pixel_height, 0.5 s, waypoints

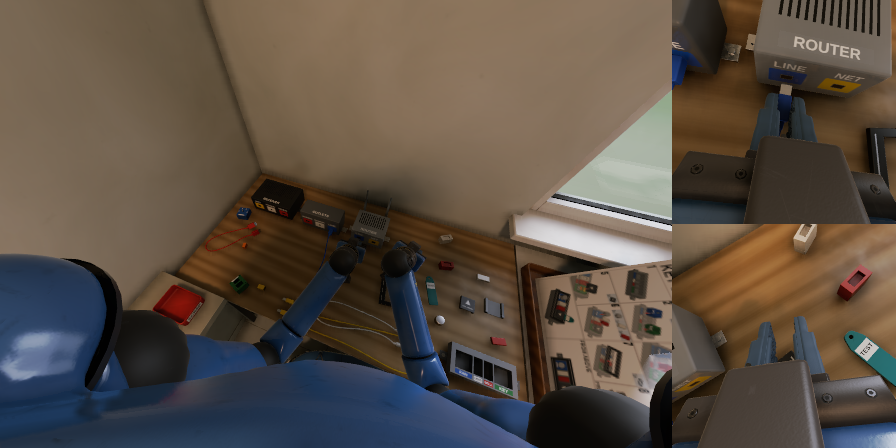R 273 685 381, 52 67 54, 72 0 -69, 22. L 76 738 439, 26 69 67, 93 0 -36, 14. Base. Camera 789, 0 81 59, 100 0 0

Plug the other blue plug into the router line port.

R413250103 L356241049498500501486 B500500500
